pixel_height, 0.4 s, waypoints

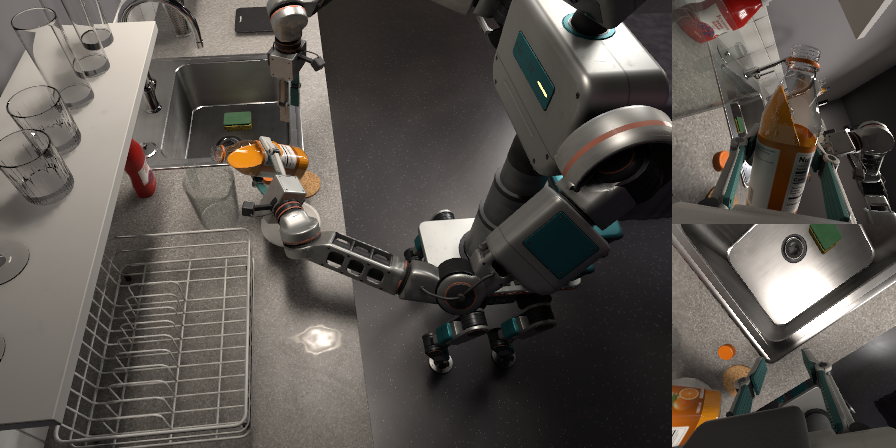R -123 831 1026, -5 100 -2, 32 3 95, 60. L -181 804 811, -42 0 91, 47 -86 22, 71. Camera 960, 0 80 60, 100 0 0

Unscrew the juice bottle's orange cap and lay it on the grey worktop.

R289106130 L258155158501499498497
